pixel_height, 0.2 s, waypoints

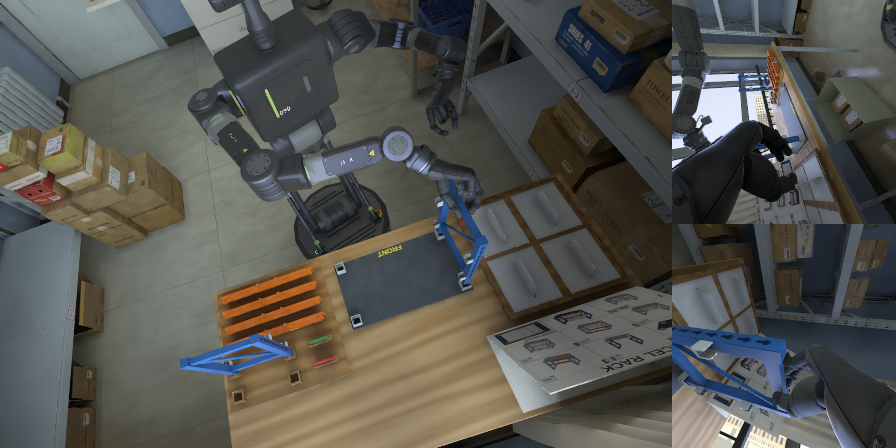R 151 758 389, 21 64 -74, 96 1 28, 9, tips 15 36 125, 24 59 126, 7 60 125, -10 43 56, -22 41 51. L 179 897 745, 40 64 -66, 85 0 52, 24, tips 15 -27 124, 24 -67 125, 6 -66 125, -10 -40 66, -21 -39 60. Base. Camera 1069, -17 88 44, 98 19 0

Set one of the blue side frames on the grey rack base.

R463209310500500500491t500518494i498489496m499493497r500499500l501500500 L448127173500500500499t500500500i500500500m501500500r499500500l501500500 B500500500
